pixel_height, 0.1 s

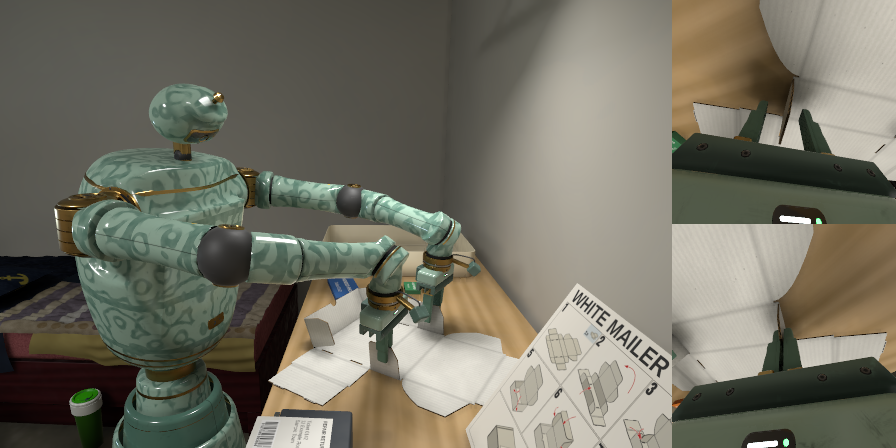R 91 451 782, 2 99 13, -58 12 -80, 2. L 227 452 976, -6 100 5, -59 0 -80, 45. Base. Camera 502, 0 23 97, 100 1 0

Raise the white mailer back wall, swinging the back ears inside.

R382352051496500494498 L430311050500500500500 B500500500
